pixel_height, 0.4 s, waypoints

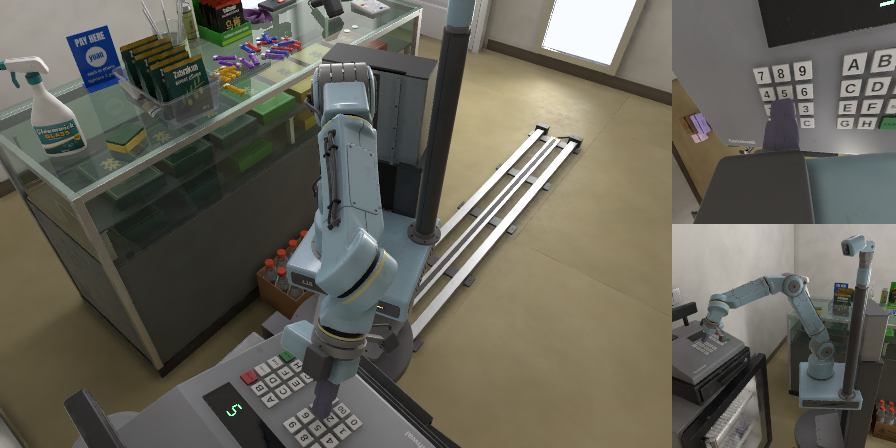R -25 625 298, -23 85 -47, -74 16 65, 0. Base. Camera 827, -1 70 72, 100 1 0

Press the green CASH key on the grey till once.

R293337197500500500500 B500500500
